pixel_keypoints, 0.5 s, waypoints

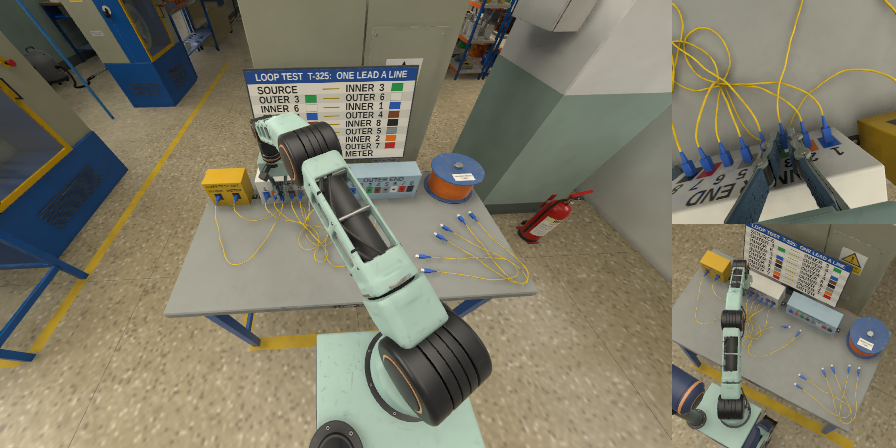R -211 -113 883, 0 60 80, -100 5 -4, 12. Base. Camera 700, 0 -61 -79

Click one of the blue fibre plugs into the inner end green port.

R440417507449453507444453507 B500500500
